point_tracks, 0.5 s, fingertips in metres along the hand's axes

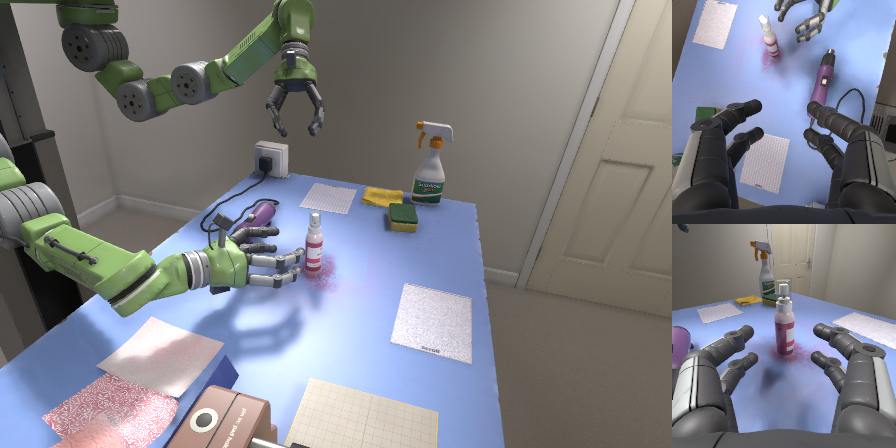R -96 49 713, 76 -14 64, 63 42 -66, 66, tips 18 -41 147, 18 41 147, -18 41 147, -18 -41 147. L -85 -211 867, 3 100 -1, -100 3 3, 50, tips 18 33 146, 18 -33 147, -18 -33 147, -18 33 147. Camera 465, 7 -87 -48
0: (220.1, 263.3, 0.636)
1: (270.0, 239.5, 0.741)
2: (295.7, 261.3, 0.685)
3 thumb: (0.018, -0.041, 0.147)
4 index: (0.018, 0.041, 0.147)
5 middle: (-0.018, 0.041, 0.147)
6 ring: (-0.018, -0.041, 0.147)
10: (294.6, 73.4, 0.867)
11: (280.7, 128.2, 0.868)
12: (312.0, 126.9, 0.865)
13 thumb: (0.018, 0.033, 0.146)
14 index: (0.018, -0.033, 0.147)
15 middle: (-0.018, -0.033, 0.147)
16 ring: (-0.018, 0.033, 0.147)

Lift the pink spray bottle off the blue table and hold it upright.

0: (245.7, 261.6, 0.668)
1: (292.8, 241.1, 0.766)
2: (313.2, 257.4, 0.722)
3 thumb: (0.018, -0.031, 0.147)
4 index: (0.018, 0.031, 0.147)
5 middle: (-0.018, 0.031, 0.147)
6 ring: (-0.018, -0.031, 0.147)
10: (294.6, 73.5, 0.867)
11: (280.6, 128.2, 0.868)
12: (312.2, 126.9, 0.865)
